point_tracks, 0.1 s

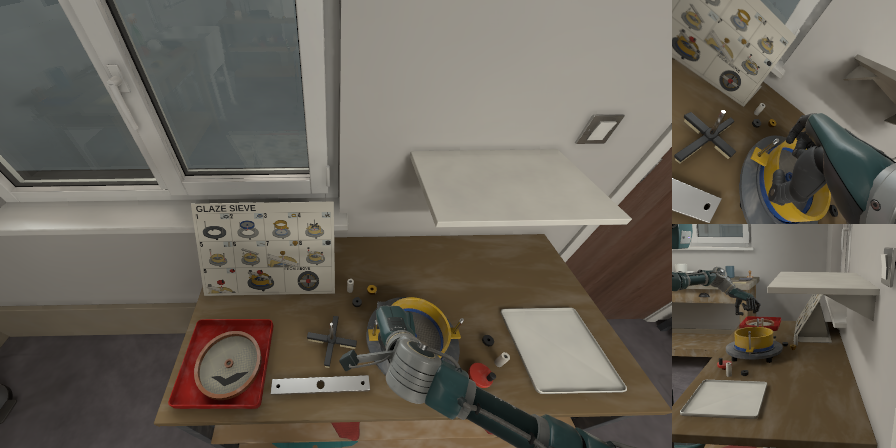R 109 258 679, 1 57 82, -1 -82 57, 28, tips 16 16 108, 16 75 108, 7 44 74, -10 40 66, -22 40 59. Base. Camera 822, 0 -71 -71
0: (388.5, 316.9, 0.580)
1: (382.3, 342.9, 0.665)
2: (380.3, 321.9, 0.692)
3: (0.016, 0.016, 0.108)
4: (0.016, 0.075, 0.108)
5: (0.007, 0.044, 0.074)
6: (-0.010, 0.040, 0.066)
7: (-0.022, 0.040, 0.059)
base: (0.000, 0.000, 0.000)

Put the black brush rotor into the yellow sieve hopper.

0: (363.2, 306.4, 0.597)
1: (360.3, 333.0, 0.682)
2: (359.1, 316.5, 0.705)
3: (0.017, 0.027, 0.105)
4: (0.017, 0.068, 0.105)
5: (0.007, 0.044, 0.073)
6: (-0.010, 0.041, 0.065)
7: (-0.021, 0.039, 0.058)
